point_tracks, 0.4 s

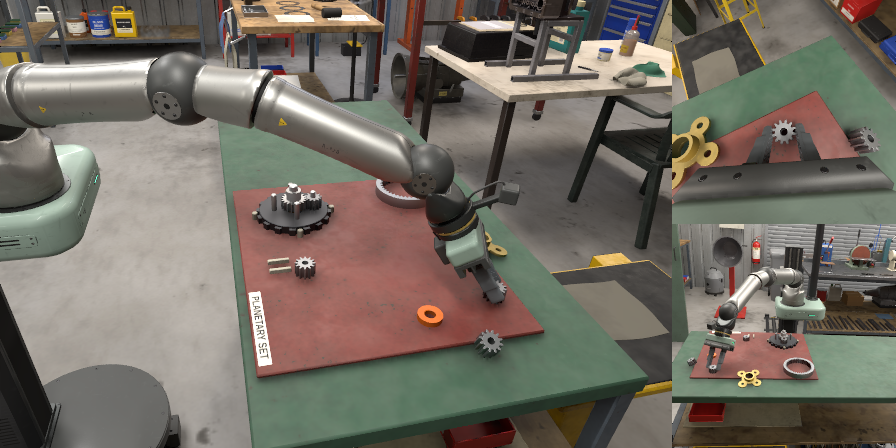R 245 96 781, 54 76 38, -16 53 -84, 32. Camera 525, 4 -84 -54
0: (458.0, 226.7, 0.736)
1: (490.7, 274.5, 0.803)
2: (494.2, 295.7, 0.759)

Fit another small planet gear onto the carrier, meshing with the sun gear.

0: (453.9, 212.1, 0.728)
1: (487.6, 263.6, 0.790)
2: (490.2, 280.3, 0.755)
